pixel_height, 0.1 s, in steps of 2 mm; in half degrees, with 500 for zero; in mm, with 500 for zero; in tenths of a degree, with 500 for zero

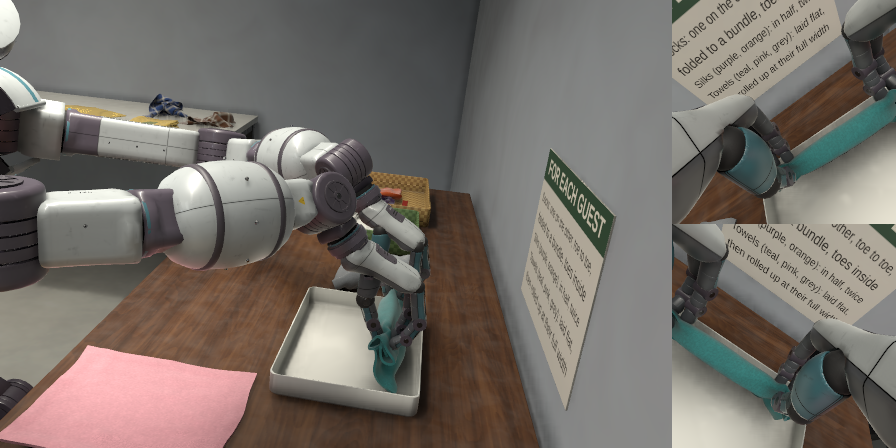R 132 504 915, 5 100 -1, 99 -5 -9, 7, tips 23 43 153, 30 70 155, 6 70 154. L 161 503 1092, 5 100 -1, -97 5 22, 8, tips 22 -44 153, 30 -71 155, 6 -73 154. Base. Camera 1402, 3 33 94, 100 -9 0

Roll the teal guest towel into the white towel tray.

R380336445500500499493t500513496i499490497m500496498 L389291445500500499492t501488496i499511496m500502499 B500500500
